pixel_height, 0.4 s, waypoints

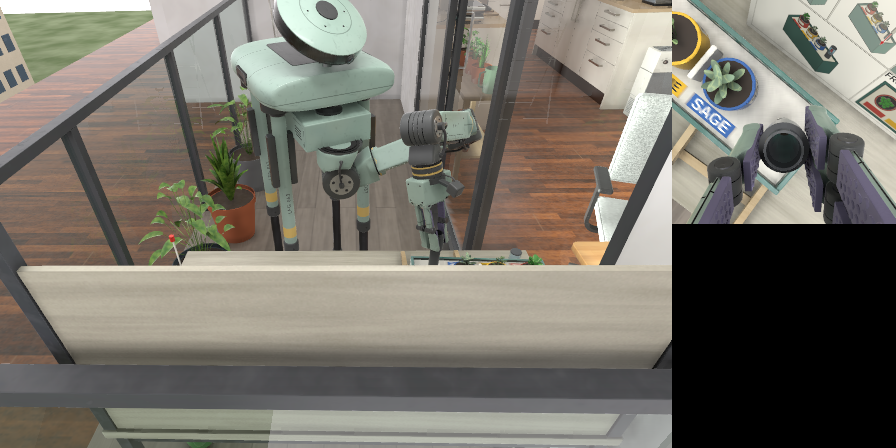R 207 588 735, 18 95 -25, -81 0 -59, 28. Base. Camera 807, -2 59 80, 100 3 0

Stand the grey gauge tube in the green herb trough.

R434248186500500500472
